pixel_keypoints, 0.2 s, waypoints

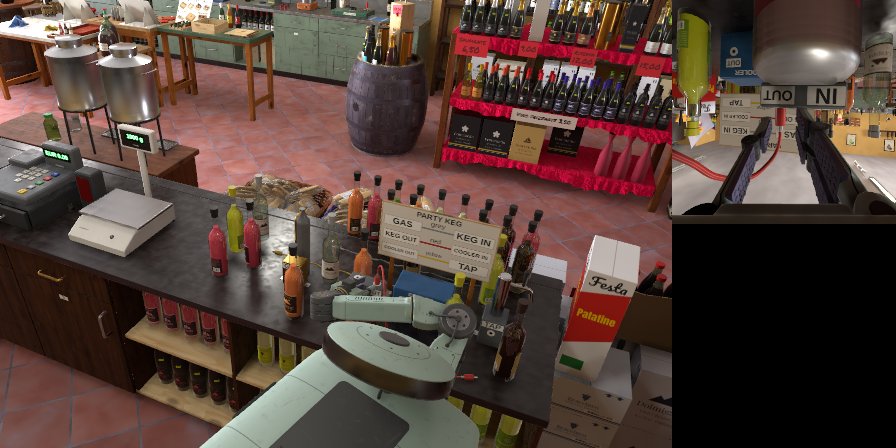R 94 195 1656, 53 -13 84, -83 -30 48, 30. Base. Camera 1306, 3 -84 -54

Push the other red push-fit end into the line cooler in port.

R502632453524639462508625462 B500500500
